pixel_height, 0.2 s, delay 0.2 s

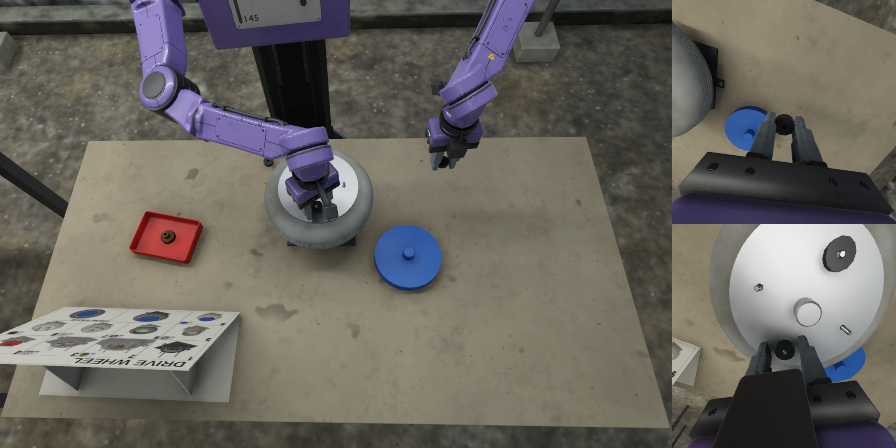R -69 791 408, 0 100 0, 82 0 57, 40. L 204 759 495, 0 100 0, 99 0 10, 25. Base. Camera 957, -3 91 42, 100 3 0

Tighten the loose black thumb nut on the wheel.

R315205165500447500461 L442160198500383500475 B500500500
